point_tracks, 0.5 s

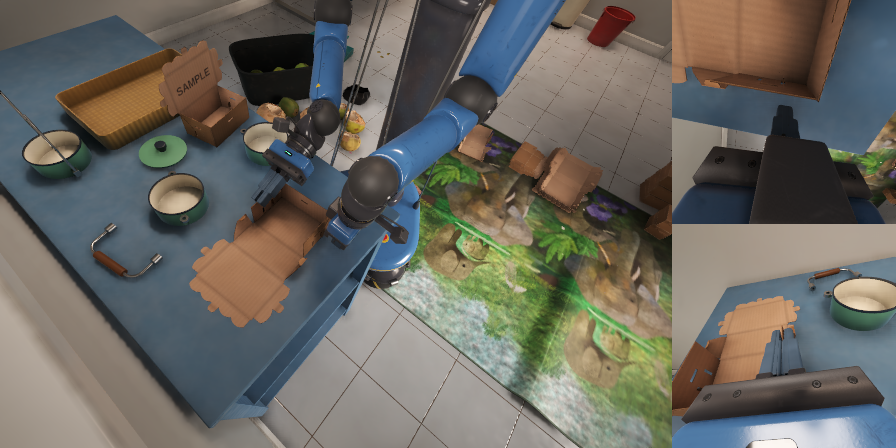R -158 -54 640, -58 80 -13, -80 -54 24, 4. L 7 36 646, -22 44 87, 59 -65 48, 0. Base. Camera 593, 10 -52 -85
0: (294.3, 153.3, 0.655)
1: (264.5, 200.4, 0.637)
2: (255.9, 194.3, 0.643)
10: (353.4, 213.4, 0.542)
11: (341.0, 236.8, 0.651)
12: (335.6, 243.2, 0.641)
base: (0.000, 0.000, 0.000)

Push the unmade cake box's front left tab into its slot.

0: (287.9, 143.6, 0.611)
1: (264.4, 197.1, 0.634)
2: (257.3, 192.1, 0.639)
10: (360.1, 213.5, 0.544)
11: (346.7, 236.8, 0.653)
12: (341.4, 243.2, 0.644)
